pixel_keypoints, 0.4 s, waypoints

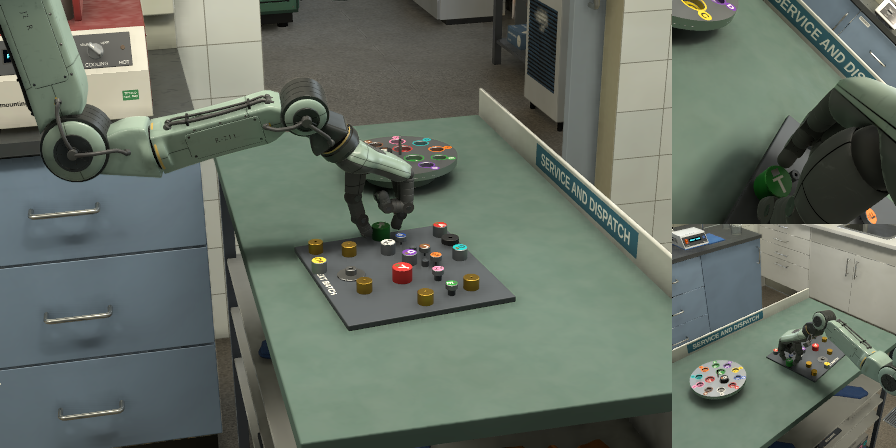R 74 -1 1830, 7 91 41, 92 -23 33, 19, tips 20 30 149, 20 83 150, 8 52 89, -13 48 79. Base. Camera 1640, -3 -92 -39

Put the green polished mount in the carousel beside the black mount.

R540395500536500501553494499t500505500i501493500m500500500r500501499 B500500500
